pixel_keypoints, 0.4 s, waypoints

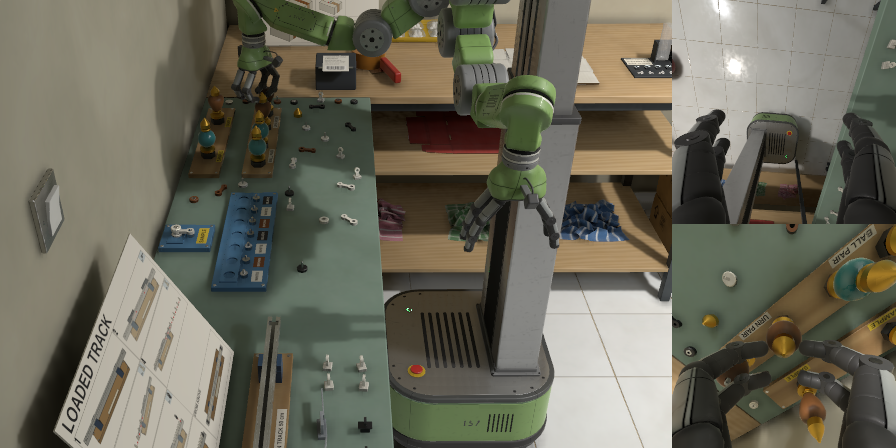R -207 -330 2150, 0 83 55, -60 44 -67, 29, tips 19 -23 131, 18 23 131, -18 22 131, -18 -22 130. L 300 23 1414, 0 83 56, -100 4 -5, 126, tips 18 74 147, 18 -74 147, -18 -74 147, -18 74 147. Base. Camera 1016, -1 -83 -56

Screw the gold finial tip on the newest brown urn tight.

R416251493417309496423323491t500500500i500501500m500500500r500500500 L679429500 B500500500
